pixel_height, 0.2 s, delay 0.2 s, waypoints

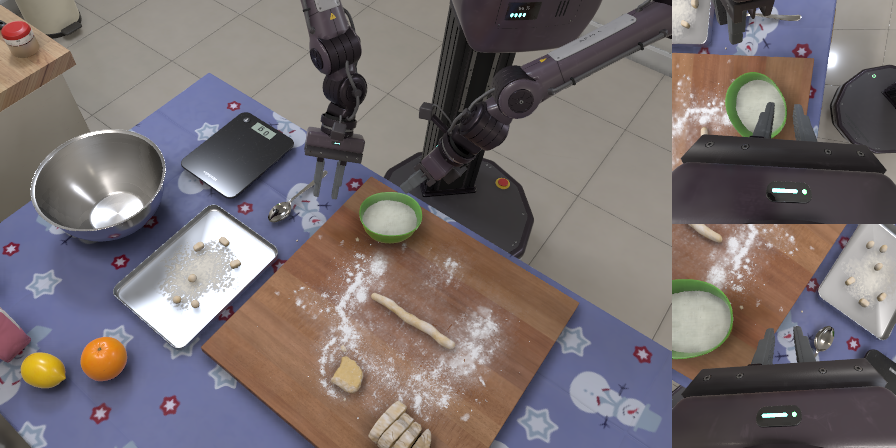R -17 923 724, -17 83 -54, -98 -19 3, 26. L 155 903 731, -50 86 10, 57 24 79, 26. Camera 1019, 0 82 57, 100 0 0

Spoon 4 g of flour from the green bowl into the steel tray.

R316178085499532490500 L411182115
